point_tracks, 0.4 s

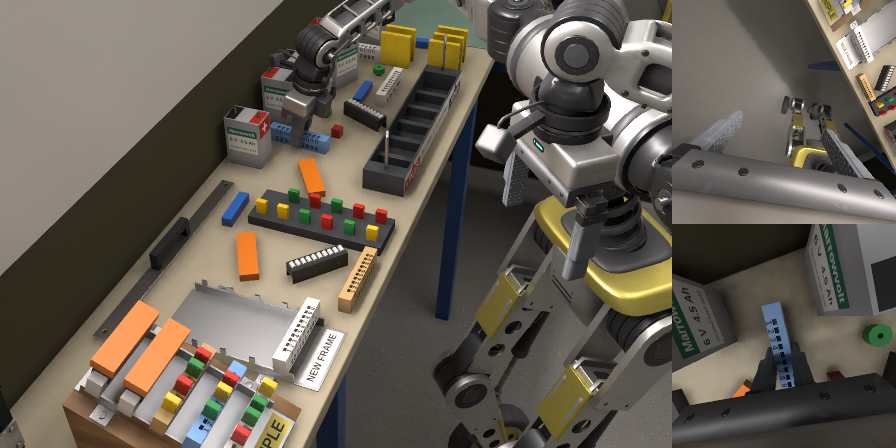R -72 -170 1544, -19 69 70, 43 -58 69, 19. L 208 5 796, 0 77 64, -32 -61 73, 110. Base. Camera 1735, 0 -77 -64
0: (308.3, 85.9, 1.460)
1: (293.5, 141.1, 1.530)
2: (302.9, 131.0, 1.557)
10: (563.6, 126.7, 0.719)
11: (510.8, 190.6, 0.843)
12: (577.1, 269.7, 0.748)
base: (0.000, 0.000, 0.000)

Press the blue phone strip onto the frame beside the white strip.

0: (311.6, 74.5, 1.425)
1: (298.7, 129.5, 1.501)
2: (303.2, 124.1, 1.515)
10: (563.4, 126.7, 0.719)
11: (510.7, 190.6, 0.843)
12: (577.0, 269.6, 0.748)
